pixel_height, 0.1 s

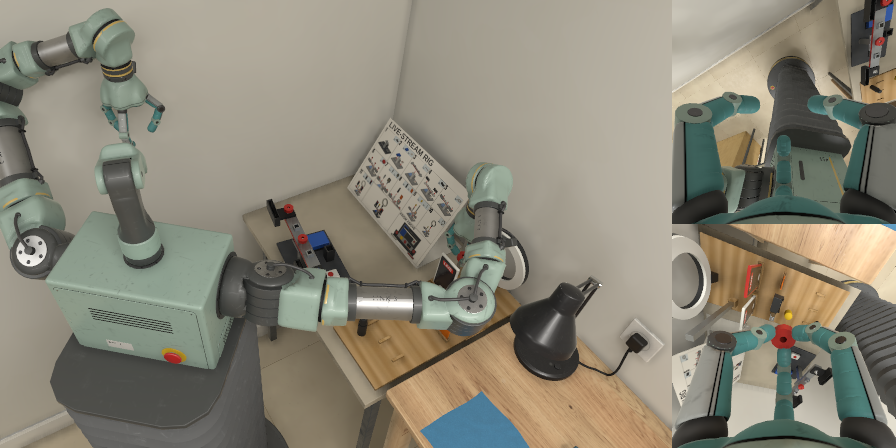R 364 978 824, 1 100 0, -94 1 -34, 22, tips 0 -20 145, 16 10 145, -16 9 145. L -406 768 965, 0 100 -1, 83 1 56, 59, tips 0 38 139, 32 -19 139, -32 -19 139. Base. Camera 1340, 4 73 68, 100 -6 0

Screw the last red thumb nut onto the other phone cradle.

R447254348500476500485t500521489i478484485m522484485 L134133571500500500501t500500500i500500500m500500500 B500500500
